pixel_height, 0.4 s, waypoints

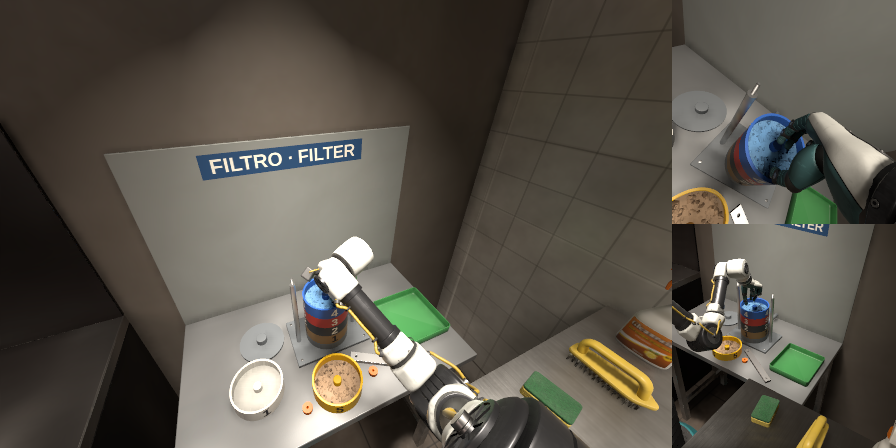R -22 550 528, 0 100 -1, -44 1 90, 36, tips 15 21 124, 24 72 126, 7 72 126, -10 40 66, -22 39 59. Base. Camera 790, 0 52 85, 100 0 0

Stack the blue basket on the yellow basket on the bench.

R325284228501495500501t500500500m500500500r500500500l500500500 B500500500
